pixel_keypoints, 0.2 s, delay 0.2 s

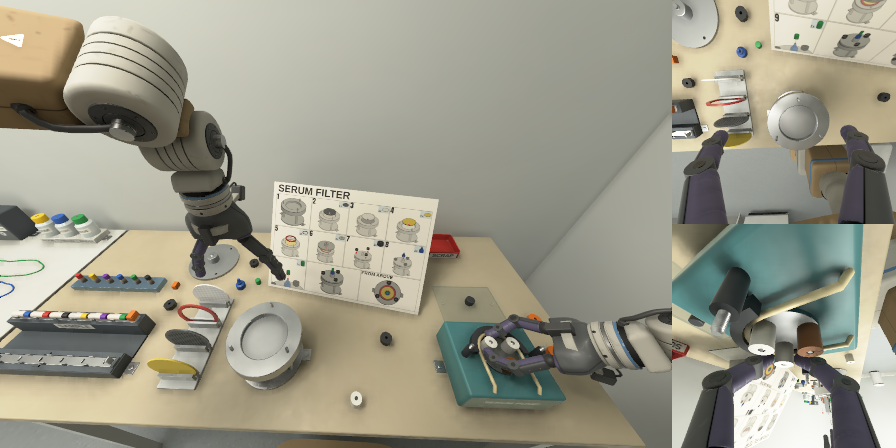R 306 234 439, -54 39 74, -52 54 -66, 22, tips 0 -20 145, 0 19 146. L -176 88 408, 0 78 63, 100 3 -3, 126, tips 0 75 146, 0 -74 147. Base. Camera 554, 0 -78 -63

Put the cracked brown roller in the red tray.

R740672480657656490655690476t500496500i500505500 L382493499443573499364568499 B500500500
